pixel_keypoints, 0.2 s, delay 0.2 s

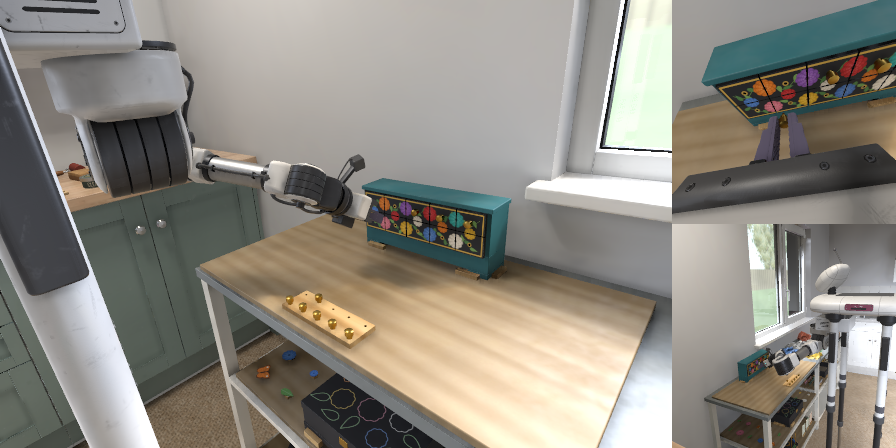R 87 -16 853, 64 25 73, 70 21 -69, 13. Base. Camera 427, -8 -93 -36

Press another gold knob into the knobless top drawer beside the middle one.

R513471506545475499552477509 B500500500
